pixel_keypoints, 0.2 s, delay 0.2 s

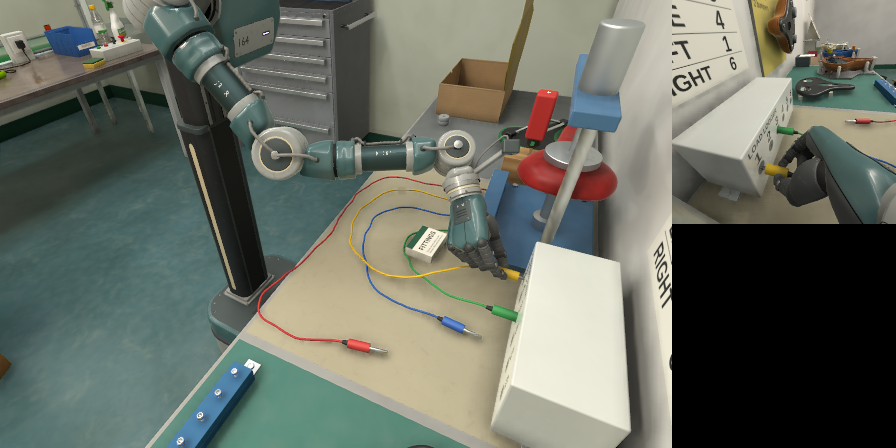R 290 77 675, 59 78 21, -49 56 -67, 1, tips 14 37 123, 16 60 125, 6 45 63, -10 43 56, -22 41 51. Base. Camera 554, -4 -78 -62

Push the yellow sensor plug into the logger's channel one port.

R638486495674562493673571498t505530485i507467483m500500501r500499501l501501500 B500500500
